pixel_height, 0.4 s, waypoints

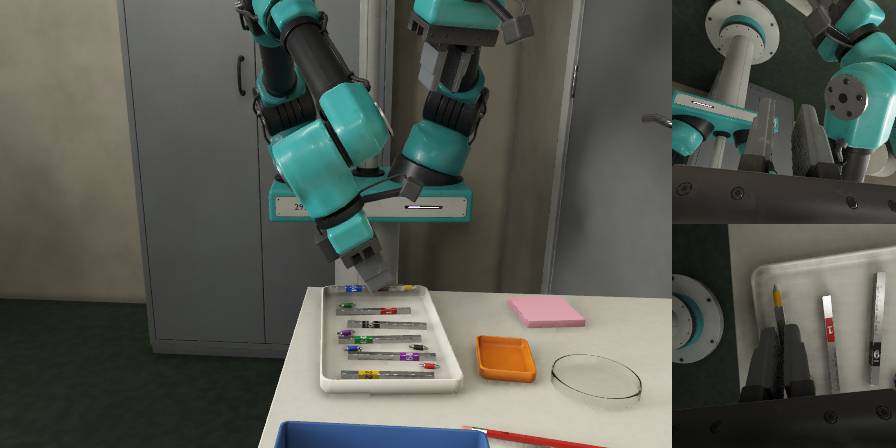R 59 306 756, 49 87 3, 6 0 -100, 6. L 131 38 761, -16 94 30, -94 -6 -33, 19. Camera 347, 0 29 96, 100 0 0

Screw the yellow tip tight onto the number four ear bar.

R377282031500500500495 L439076309
